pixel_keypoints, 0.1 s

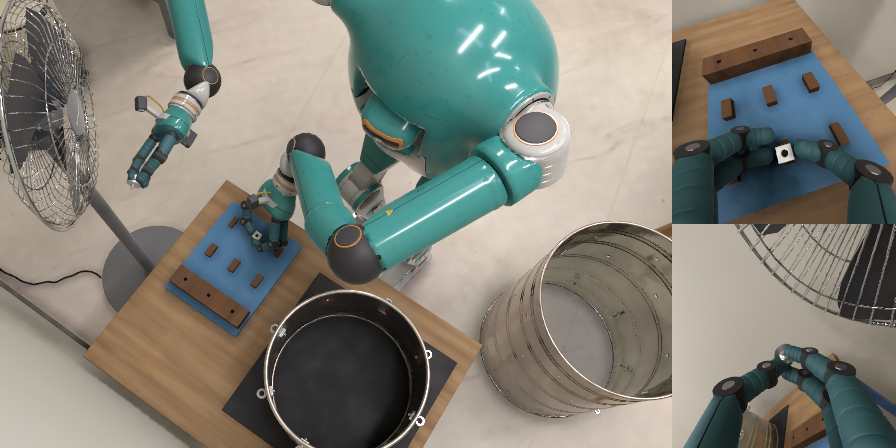R -351 -85 1145, -39 83 -39, -61 8 78, 0, tips 0 -4 145, 12 8 147, -12 3 145. L -171 32 1311, -49 71 50, -60 -69 40, 19, tips 0 18 130, 12 -17 130, -12 -18 131. Base. Camera 1253, 4 -36 -93

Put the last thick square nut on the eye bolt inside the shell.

Rt500504498i500491496m500498499 L442458500413513499421529501t500497500i500502500m500502500 B500500500
